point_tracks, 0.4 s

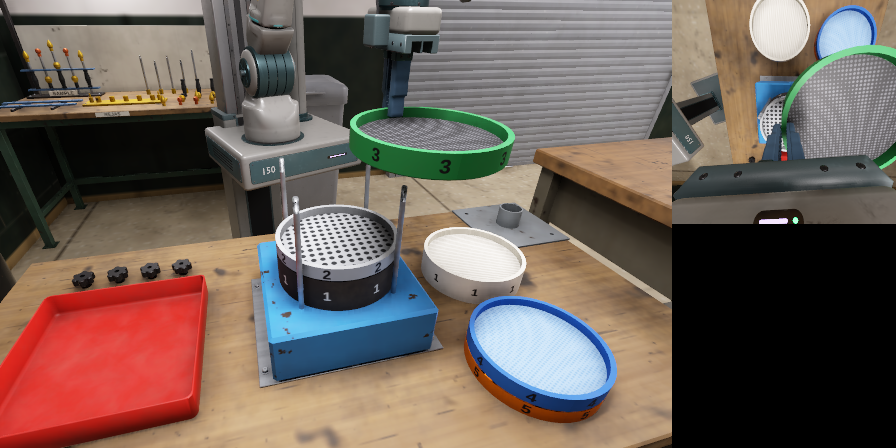R 81 -167 511, -2 86 51, 35 48 -80, 7. Base. Camera 461, 1 -87 -50
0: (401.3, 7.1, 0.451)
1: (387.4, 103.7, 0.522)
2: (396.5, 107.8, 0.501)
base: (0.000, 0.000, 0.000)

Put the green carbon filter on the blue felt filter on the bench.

0: (474.1, 42.2, 0.433)
1: (451.6, 138.3, 0.501)
2: (462.1, 142.3, 0.485)
